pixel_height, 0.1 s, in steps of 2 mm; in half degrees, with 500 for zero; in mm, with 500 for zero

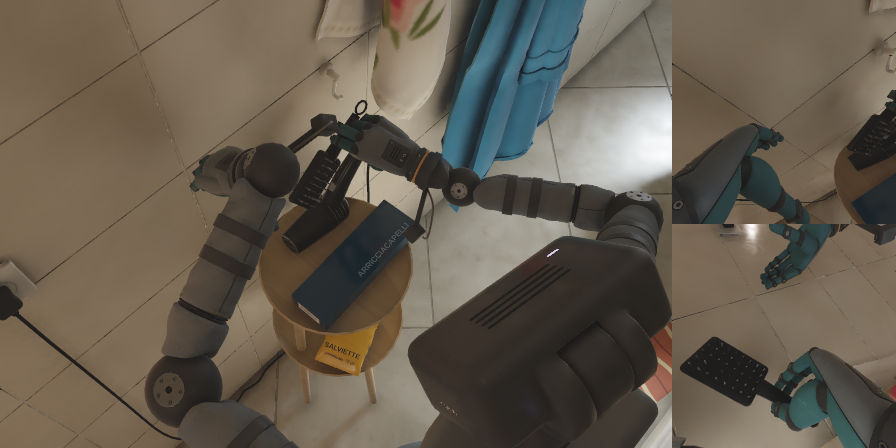R -8 902 677, -60 45 66, -64 -76 -7, 14, tips 14 27 125, 21 56 126, 4 56 125, -10 43 56, -22 42 51. L -147 804 498, 0 100 0, 71 0 -71, 96, tips 15 12 123, 21 -106 124, 4 -106 125, -13 -107 122, -28 -104 102. Camera 1840, -2 87 49, 100 2 0

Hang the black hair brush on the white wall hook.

R335135466508495502486t504534487i498483493m501486493r500500500l500500500 L244198518500500500500
